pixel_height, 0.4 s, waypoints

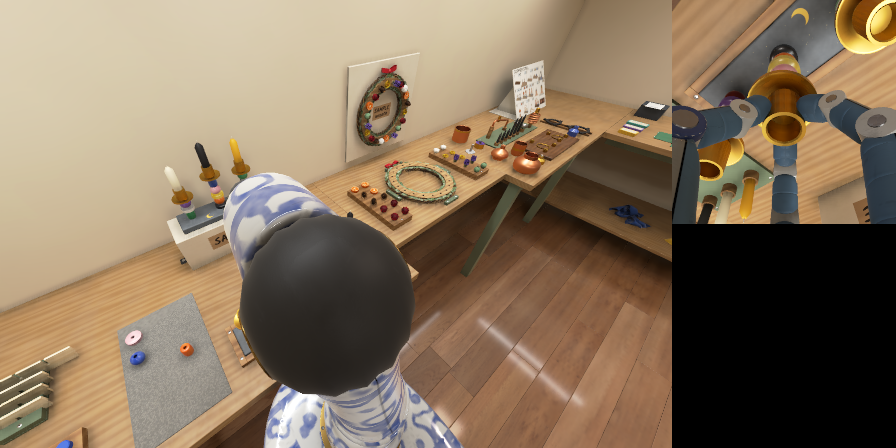R -140 523 345, 0 100 1, -84 -1 55, 21, tips 0 -18 145, 16 9 146, -16 10 145. Base. Camera 682, 0 69 72, 100 0 0

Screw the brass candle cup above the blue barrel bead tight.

R275283159500587501497t500528482i465481472m533479473 B500500500
